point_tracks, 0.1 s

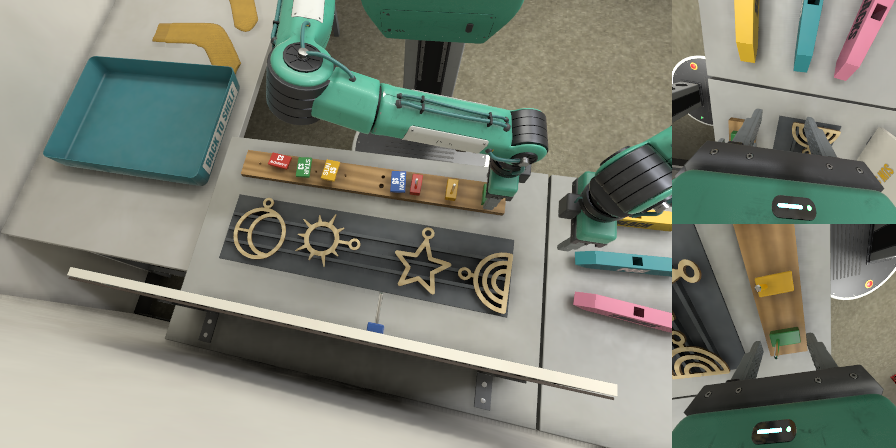R 335 -75 806, 14 32 94, 22 -93 29, 64. L 428 7 693, 13 32 94, -21 93 -29, 63. Base. Camera 837, -14 -32 -94
0: (506.1, 162.0, 0.694)
1: (488.1, 206.4, 0.794)
2: (492.0, 171.0, 0.818)
10: (599.9, 202.8, 0.581)
11: (564.7, 248.0, 0.681)
12: (566.2, 206.2, 0.705)
base: (0.000, 0.000, 0.000)

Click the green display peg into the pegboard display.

0: (503.7, 166.0, 0.711)
1: (486.4, 209.0, 0.811)
2: (490.2, 174.2, 0.835)
10: (600.0, 202.6, 0.581)
11: (564.8, 247.7, 0.681)
12: (566.3, 206.0, 0.705)
